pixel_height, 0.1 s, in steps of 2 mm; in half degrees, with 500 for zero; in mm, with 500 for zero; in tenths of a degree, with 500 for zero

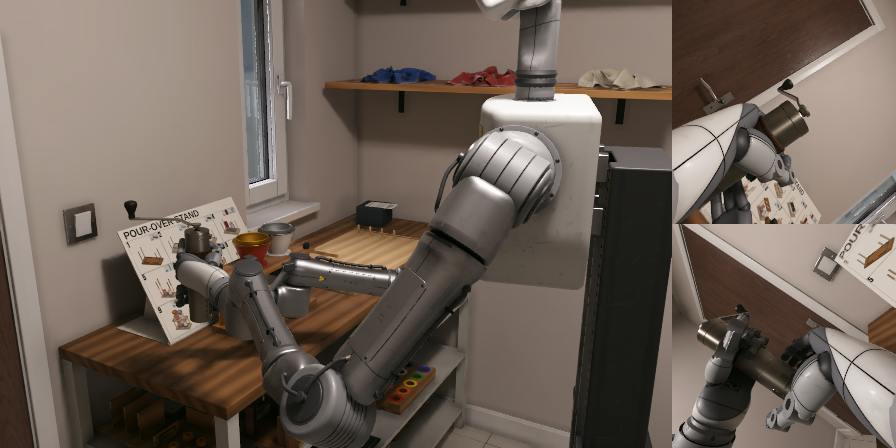R -274 497 1210, -37 -15 -91, -91 -15 40, 81, tips 11 2 134, 25 100 135, 6 98 135, -11 99 131. L -277 397 1265, -4 -21 98, 98 17 8, 0, tips 18 -41 121, 22 -46 100, 6 -33 91, -9 -28 80. Base. Camera 1564, 0 27 96, 100 1 0

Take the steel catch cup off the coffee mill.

R194302533501500500494t500504500i500497500m500499500r500499500 L202242583499500500500t509456479i499498457m499489466r500483472 B500500500
